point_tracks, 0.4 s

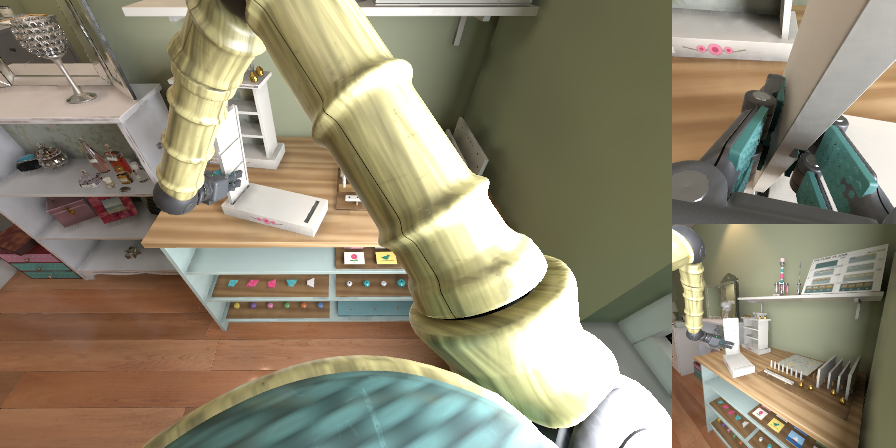R -308 -139 812, 20 -33 92, 94 34 -8, 12. Base. Camera 614, 0 -69 -73
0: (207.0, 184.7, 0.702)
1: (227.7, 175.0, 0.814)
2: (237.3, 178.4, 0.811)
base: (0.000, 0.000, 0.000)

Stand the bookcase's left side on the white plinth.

0: (207.6, 187.6, 0.701)
1: (230.2, 178.1, 0.812)
2: (236.2, 180.2, 0.810)
